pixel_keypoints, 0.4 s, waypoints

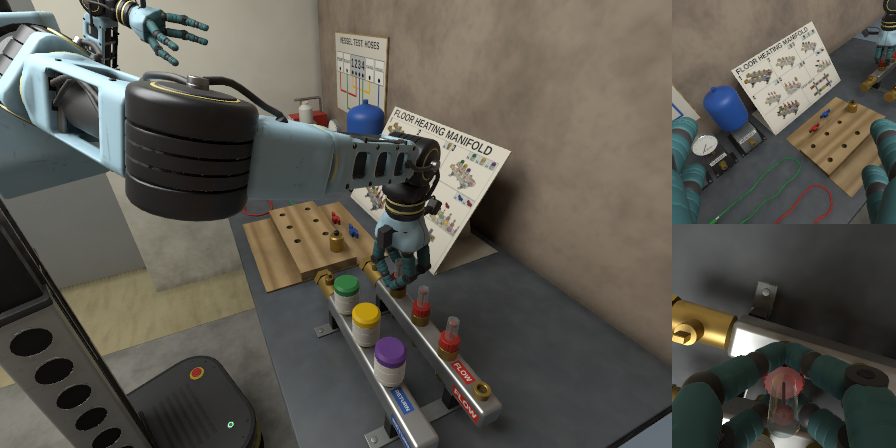R 110 93 602, 3 84 54, 65 39 -65, 0, tips 19 -4 129, 19 6 130, -19 6 130, -19 -4 131. L -357 -437 829, 90 42 9, -27 71 -65, 112, tips 19 66 131, 19 -66 131, -19 -66 131, -19 66 131. Base. Camera 514, -4 -84 -54

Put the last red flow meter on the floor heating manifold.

R566492501562573503561585498t499522486i500466474m500467475r500535473 L306195500
